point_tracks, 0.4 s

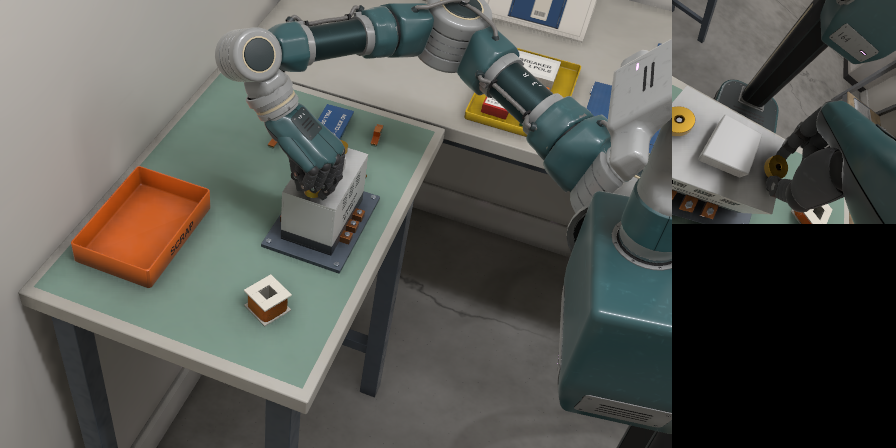R -32 -53 1257, -8 70 71, 88 38 -28, 10, tips 14 29 125, 15 62 126, 7 45 62, -10 43 56, -22 42 50. Base. Camera 977, 7 -70 -71
0: (318.6, 121.1, 1.172)
1: (303.9, 182.7, 1.261)
2: (321.9, 190.3, 1.253)
3: (0.014, 0.029, 0.125)
4: (0.015, 0.062, 0.126)
5: (0.007, 0.045, 0.062)
6: (-0.010, 0.043, 0.056)
7: (-0.022, 0.042, 0.050)
base: (0.000, 0.000, 0.000)

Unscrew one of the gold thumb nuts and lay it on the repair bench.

0: (319.9, 120.2, 1.172)
1: (308.1, 185.6, 1.256)
2: (321.9, 185.1, 1.259)
3: (0.019, 0.049, 0.118)
4: (0.018, 0.042, 0.119)
6: (-0.010, 0.043, 0.055)
